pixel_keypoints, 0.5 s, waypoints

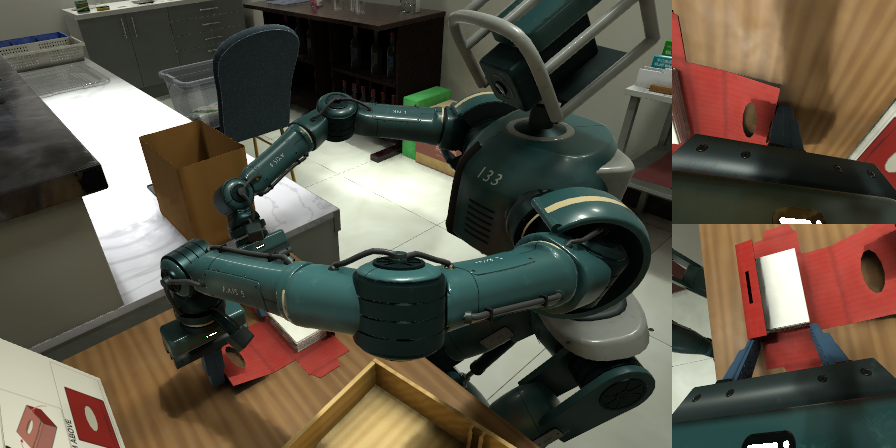R -104 142 874, 40 92 3, -79 36 -49, 70. L -185 234 728, 2 85 53, -80 33 -51, 0. Base. Camera 600, -6 -84 -54

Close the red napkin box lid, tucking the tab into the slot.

R417531504463602504425633509 L370631501377723501389714501 B500500500
